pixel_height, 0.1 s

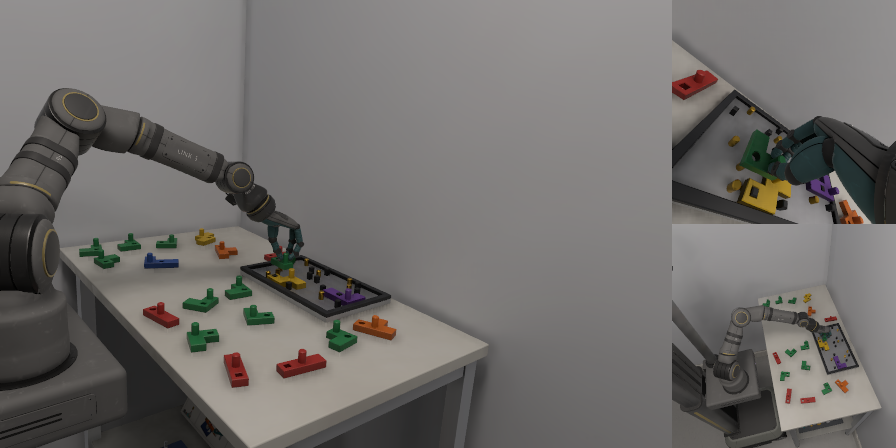R -88 365 1118, 7 100 5, 90 -9 42, 6, tips 13 30 105, 20 47 105, 5 50 105. Base. Camera 435, 2 25 97, 100 -7 0

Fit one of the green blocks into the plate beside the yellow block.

R284259060500501499494t501505498i499498499m500497499
